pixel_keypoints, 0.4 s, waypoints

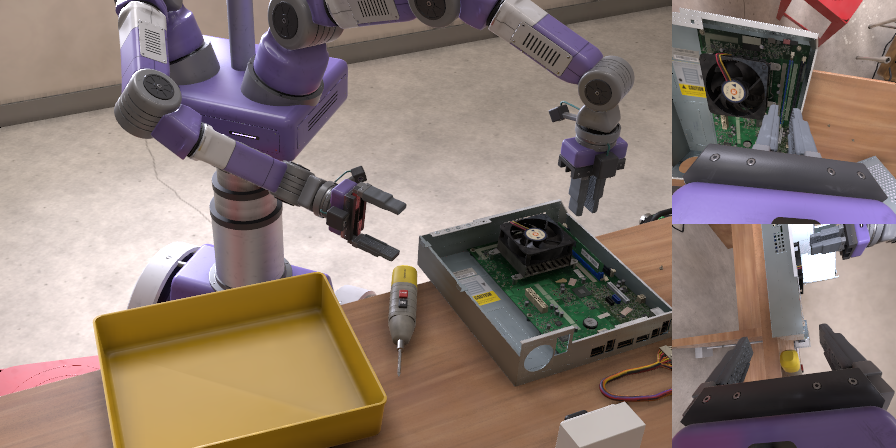R 102 12 1651, 82 39 -41, 7 -79 -61, 94. L 413 -33 1559, 0 82 58, 94 -20 28, 18. Camera 990, 0 -82 -57

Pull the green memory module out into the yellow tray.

R541496486596568481600489483 L754418519752504518734512517
